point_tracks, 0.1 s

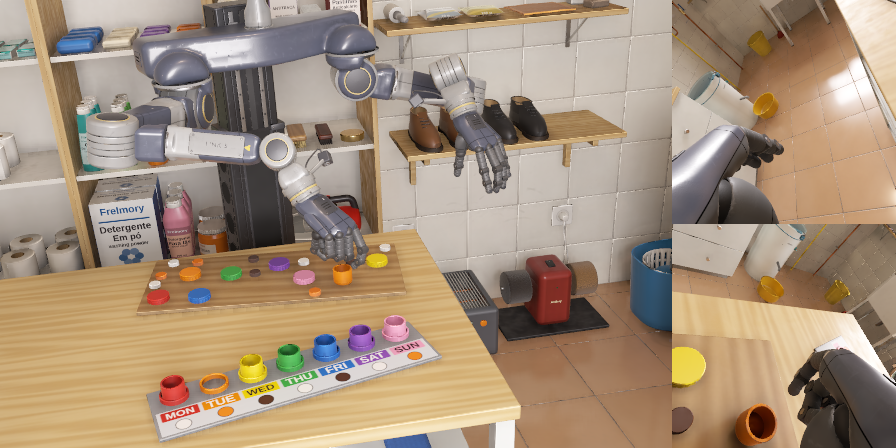R 7 74 1414, 7 91 40, 79 20 -58, 36, tips 15 12 112, 15 82 113, 6 44 74, -10 40 66, -21 39 60. L 292 -95 1596, 7 91 41, -46 -33 82, 96, tips 15 12 123, 21 -106 124, 4 -106 125, -13 -107 122, -28 -104 102. Base. Camera 691, -7 -91 -40
0: (334.4, 203.4, 1.366)
1: (326.9, 259.1, 1.430)
2: (350.6, 265.8, 1.398)
3: (0.015, 0.012, 0.112)
4: (0.015, 0.082, 0.113)
5: (0.006, 0.044, 0.074)
6: (-0.010, 0.040, 0.066)
7: (-0.021, 0.039, 0.060)
10: (473.4, 123.7, 1.548)
11: (456.7, 170.8, 1.644)
12: (490.3, 186.3, 1.549)
13: (0.015, 0.012, 0.123)
14: (0.021, -0.106, 0.124)
15: (0.004, -0.106, 0.125)
16: (-0.013, -0.107, 0.122)
17: (-0.028, -0.104, 0.102)
base: (0.000, 0.000, 0.000)

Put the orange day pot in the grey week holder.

0: (336.9, 204.1, 1.377)
1: (329.1, 259.4, 1.441)
2: (353.1, 265.9, 1.409)
6: (-0.010, 0.040, 0.065)
7: (-0.022, 0.039, 0.060)
10: (473.3, 124.0, 1.548)
11: (456.6, 171.0, 1.644)
12: (490.2, 186.6, 1.549)
